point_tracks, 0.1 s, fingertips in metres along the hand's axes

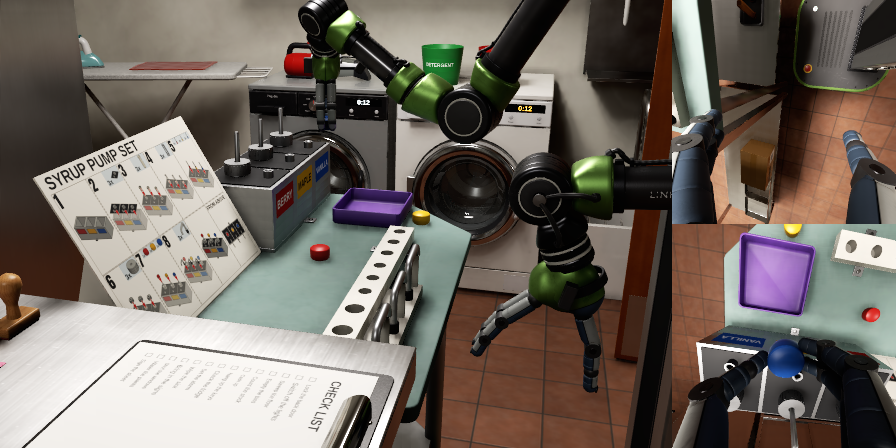R -18 -219 1534, 2 94 34, -3 34 -94, 30, tips 0 -23 145, 12 24 146, -12 24 146. L 259 178 939, -24 89 39, 93 32 -16, 126, tips 0 75 145, 12 -74 147, -12 -74 147. Base. Camera 1340, -1 -94 -34
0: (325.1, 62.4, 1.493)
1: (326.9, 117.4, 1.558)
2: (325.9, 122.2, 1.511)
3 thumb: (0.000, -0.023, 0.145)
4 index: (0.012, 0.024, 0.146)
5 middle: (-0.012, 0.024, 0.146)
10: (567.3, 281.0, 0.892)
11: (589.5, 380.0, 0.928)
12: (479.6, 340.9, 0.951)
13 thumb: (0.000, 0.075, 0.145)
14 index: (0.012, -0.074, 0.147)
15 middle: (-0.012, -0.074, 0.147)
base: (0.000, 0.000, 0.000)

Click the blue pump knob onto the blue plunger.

0: (302.8, 47.4, 1.536)
1: (304.9, 102.0, 1.594)
2: (303.8, 105.1, 1.561)
3 thumb: (0.000, -0.017, 0.143)
4 index: (0.012, 0.017, 0.145)
5 middle: (-0.012, 0.018, 0.145)
10: (567.1, 281.0, 0.892)
11: (589.4, 380.0, 0.928)
12: (479.5, 341.0, 0.951)
